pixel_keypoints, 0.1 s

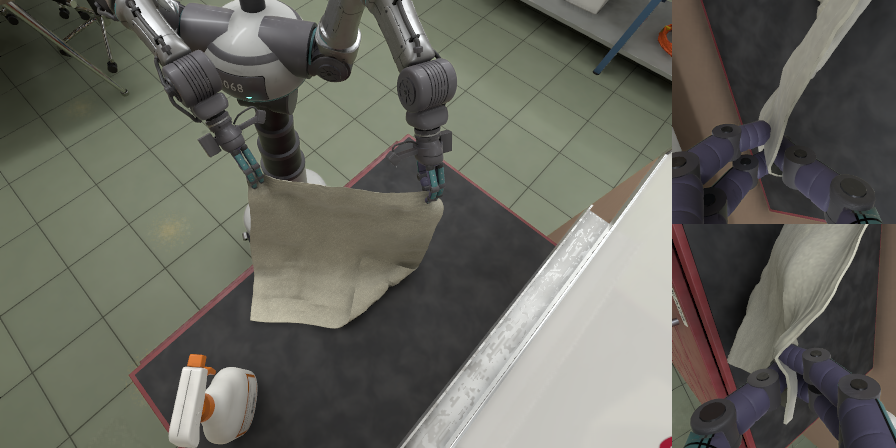R -135 -74 588, 41 78 48, 50 26 -83, 0, tips 0 -1 97, 8 3 97, -8 5 98. L 153 -49 579, 16 82 54, -29 -48 83, 0, tips 0 -2 96, 8 -11 95, -8 -5 98. Camera 1609, 1 -42 -91

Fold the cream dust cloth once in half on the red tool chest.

R401295489439402467442402464t500517490i500487493m500485492 L621340439614452438622462426t500487492i500504499m500515493
